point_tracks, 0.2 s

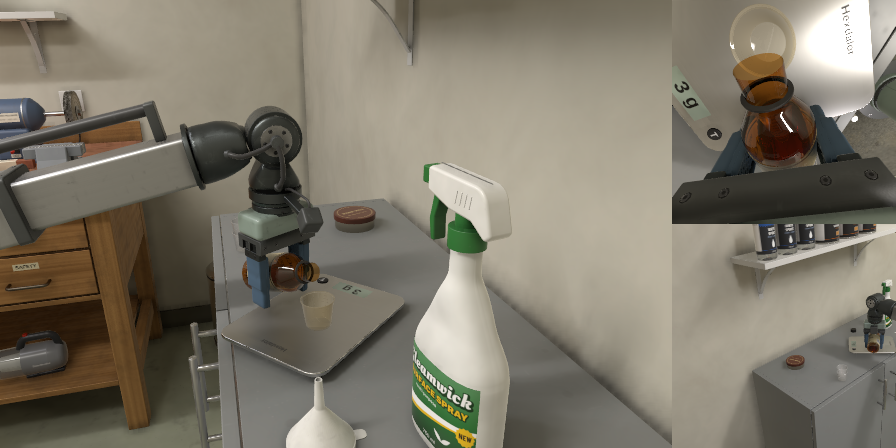R -79 92 713, 1 93 36, -71 26 -66, 58. Camera 373, -2 -94 -34
0: (275.4, 207.9, 0.669)
1: (300.1, 278.4, 0.739)
2: (257.3, 297.3, 0.688)

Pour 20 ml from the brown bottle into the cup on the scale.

0: (276.0, 207.4, 0.669)
1: (299.3, 278.4, 0.737)
2: (259.2, 296.2, 0.689)
